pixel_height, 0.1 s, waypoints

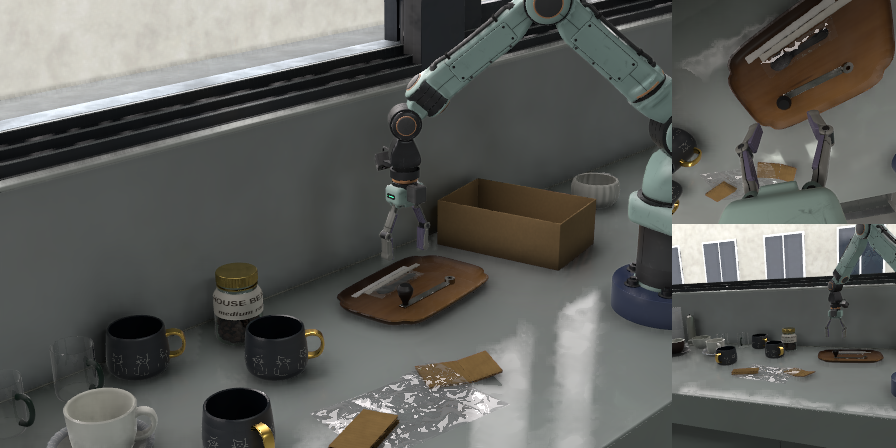R 92 624 1577, 0 100 0, 80 0 60, 58. Camera 731, -1 35 94, 100 3 0

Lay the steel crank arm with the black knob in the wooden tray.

R404230133501500500500
